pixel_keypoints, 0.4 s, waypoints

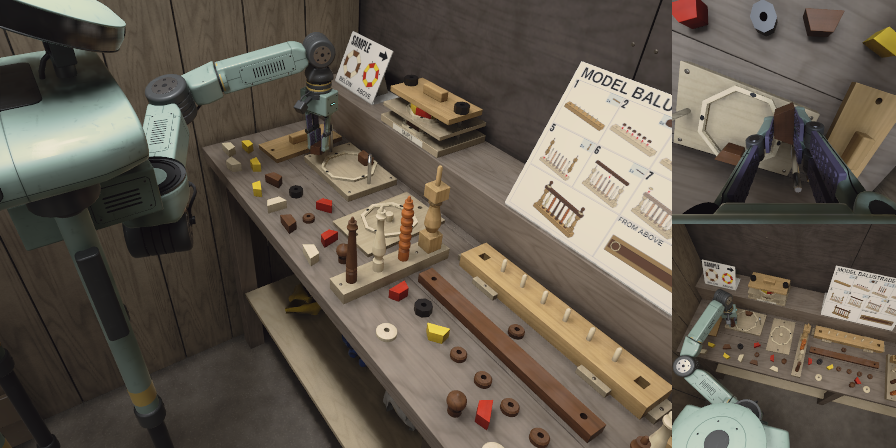R -43 -216 1394, -1 80 60, -79 -37 48, 23. Base. Camera 763, 0 -79 -61

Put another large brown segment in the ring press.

R501310512503375515499371510 B500500500
